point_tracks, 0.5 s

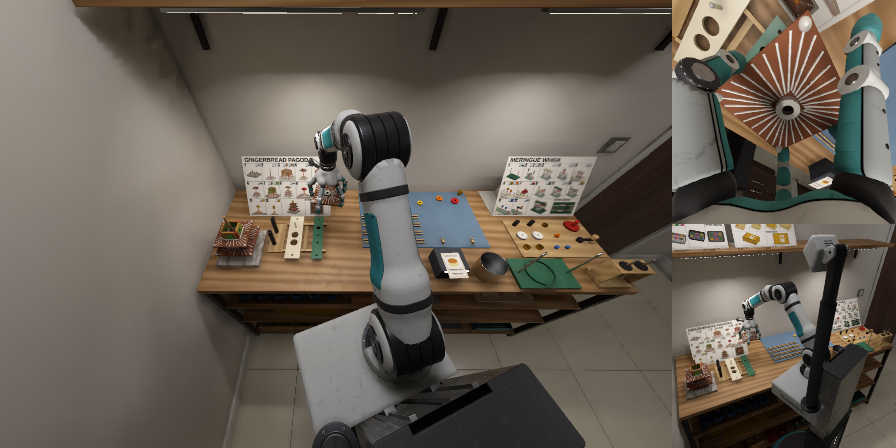R -29 -120 945, 0 62 79, 99 11 -9, 123, tips 0 -72 147, 96 -32 142, 40 55 147, -41 55 147, -89 -29 145. Base. Camera 1761, 0 -62 -78
0: (327.2, 171.9, 0.850)
1: (311.5, 192.8, 0.952)
2: (344.9, 196.3, 0.938)
3: (0.000, -0.072, 0.147)
4: (0.096, -0.032, 0.142)
5: (0.040, 0.055, 0.147)
6: (-0.041, 0.055, 0.147)
7: (-0.089, -0.029, 0.145)
base: (0.000, 0.000, 0.000)

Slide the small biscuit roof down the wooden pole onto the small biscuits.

0: (289.9, 168.4, 0.806)
1: (278.6, 191.7, 0.902)
2: (310.2, 193.5, 0.897)
3: (0.000, -0.056, 0.147)
4: (0.100, -0.033, 0.140)
5: (0.035, 0.043, 0.147)
6: (-0.037, 0.044, 0.147)
7: (-0.090, -0.029, 0.145)
